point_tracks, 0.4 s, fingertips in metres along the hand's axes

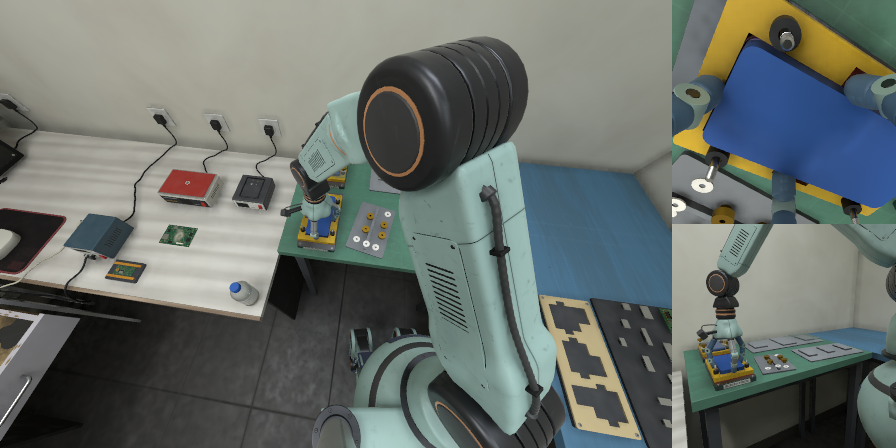R -56 -4 731, 0 48 88, 14 -87 47, 81, tips 0 -48 146, 42 25 147, -42 24 147. Base. Camera 1503, 0 -49 -87
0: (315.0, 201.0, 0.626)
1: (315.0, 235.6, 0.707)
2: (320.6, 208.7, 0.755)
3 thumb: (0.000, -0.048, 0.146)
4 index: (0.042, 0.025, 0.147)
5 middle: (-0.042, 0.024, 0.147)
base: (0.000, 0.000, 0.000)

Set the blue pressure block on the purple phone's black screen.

0: (315.0, 201.1, 0.626)
1: (314.8, 237.0, 0.705)
2: (320.9, 207.5, 0.757)
3 thumb: (0.000, -0.054, 0.146)
4 index: (0.047, 0.028, 0.147)
5 middle: (-0.047, 0.027, 0.147)
